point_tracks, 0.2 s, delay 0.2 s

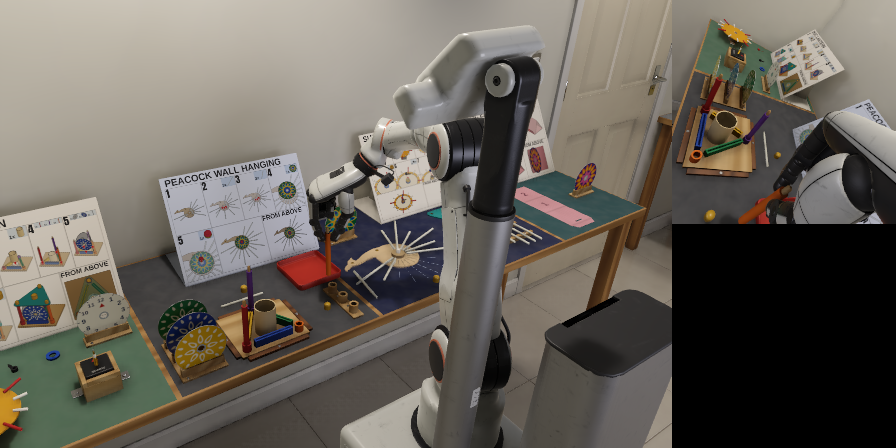R -23 27 1455, -7 87 49, -100 -4 -9, 1, tips 22 49 176, 23 79 178, 9 64 89, -14 60 80, -31 59 72. Base. Camera 923, 2 -88 -48
0: (329.3, 191.2, 1.396)
1: (330.1, 233.9, 1.455)
2: (321.9, 233.6, 1.454)
3: (0.022, 0.049, 0.176)
4: (0.023, 0.079, 0.178)
5: (0.009, 0.064, 0.089)
6: (-0.014, 0.060, 0.080)
7: (-0.031, 0.059, 0.072)
base: (0.000, 0.000, 0.000)

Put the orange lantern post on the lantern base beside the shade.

0: (310.2, 195.6, 1.307)
1: (311.8, 241.0, 1.366)
2: (303.4, 240.8, 1.364)
3: (0.023, 0.062, 0.172)
4: (0.025, 0.067, 0.173)
5: (0.009, 0.063, 0.089)
6: (-0.014, 0.060, 0.079)
7: (-0.030, 0.059, 0.073)
